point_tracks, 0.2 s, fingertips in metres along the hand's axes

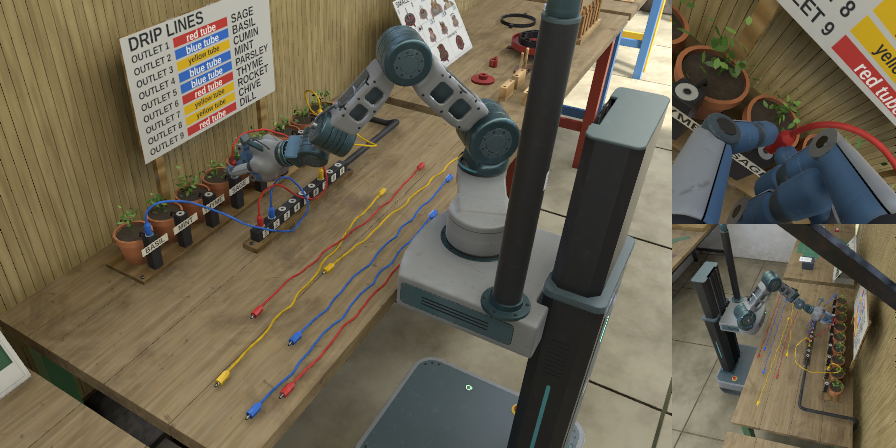R -239 -143 1557, -75 10 66, 56 -45 70, 3, tips 0 -21 158, -17 0 123, 0 2 148, 23 0 94. Base. Camera 916, -1 -82 -58
0: (270.7, 156.4, 1.478)
1: (234.1, 166.4, 1.549)
2: (240.5, 162.7, 1.565)
3 thumb: (0.000, -0.021, 0.158)
4 index: (-0.017, 0.000, 0.123)
5 middle: (0.000, 0.002, 0.148)
6 ring: (0.023, 0.000, 0.094)
base: (0.000, 0.000, 0.000)

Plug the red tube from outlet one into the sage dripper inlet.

0: (270.5, 157.9, 1.483)
1: (234.5, 167.5, 1.555)
2: (239.9, 164.3, 1.569)
3 thumb: (0.000, -0.003, 0.149)
4 index: (-0.024, 0.000, 0.113)
5 middle: (0.000, -0.011, 0.139)
6 ring: (0.024, 0.000, 0.098)
